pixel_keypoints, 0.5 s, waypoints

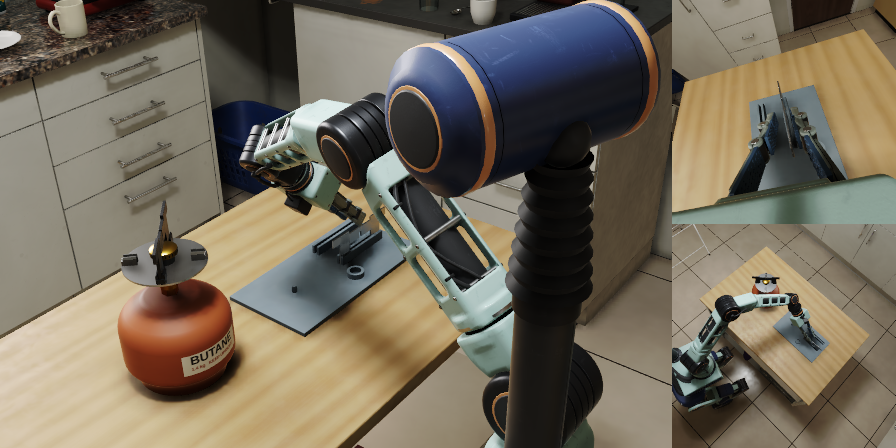R 23 -20 1580, 48 33 81, 77 29 -57, 24. Base. Camera 894, -4 -86 -51

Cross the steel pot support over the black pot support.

R481479515503507514522518514 B500500500
